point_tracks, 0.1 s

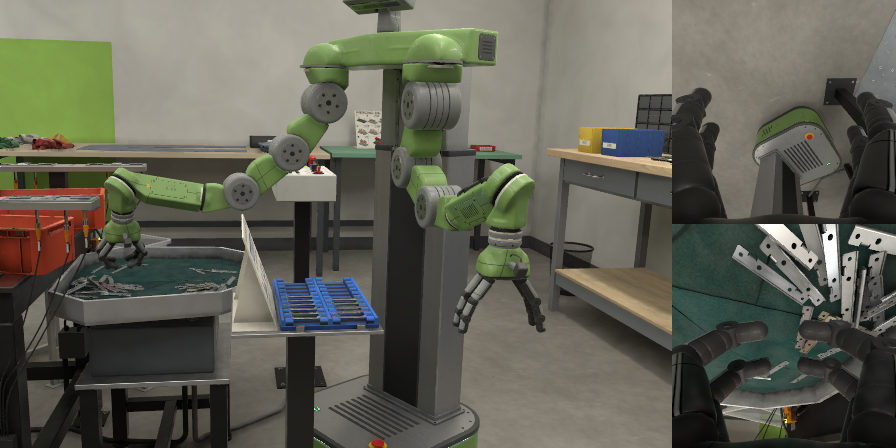R -602 117 1822, -17 86 47, -88 8 -48, 24, tips 19 -20 131, 18 20 130, -18 19 130, -18 -20 130. L 306 185 1218, -2 98 18, -99 0 -11, 126, tips 18 74 147, 18 -74 147, -18 -74 147, -18 74 147. Base. Camera 514, 2 -98 -18
0: (121.4, 227.8, 1.766)
1: (128.7, 263.7, 1.833)
2: (112.5, 265.5, 1.812)
3: (0.019, -0.020, 0.131)
4: (0.018, 0.020, 0.130)
5: (-0.018, 0.019, 0.130)
6: (-0.018, -0.020, 0.130)
10: (502.3, 259.6, 1.196)
11: (459.9, 322.3, 1.210)
12: (535.2, 321.3, 1.226)
13: (0.018, 0.074, 0.147)
14: (0.018, -0.074, 0.147)
15: (-0.018, -0.074, 0.147)
16: (-0.018, 0.074, 0.147)
base: (0.000, 0.000, 0.000)

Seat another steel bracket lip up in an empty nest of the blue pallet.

0: (111.3, 231.9, 1.793)
1: (119.4, 267.1, 1.860)
2: (103.0, 268.5, 1.842)
3: (0.019, -0.021, 0.130)
4: (0.018, 0.020, 0.131)
10: (502.2, 259.4, 1.196)
11: (459.8, 322.1, 1.211)
12: (535.1, 321.1, 1.226)
